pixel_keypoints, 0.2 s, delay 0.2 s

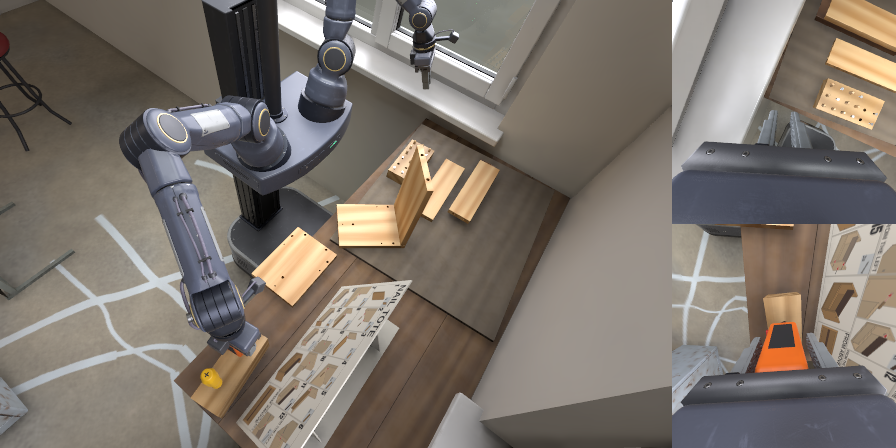R -214 252 786, -9 53 84, 87 45 -19, 64. L 304 -473 1227, 24 60 76, -30 79 -53, 18. Base. Camera 970, 9 -53 -84

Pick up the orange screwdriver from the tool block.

R392648500392665495408680505 L587237500588294500590284500 B500500500
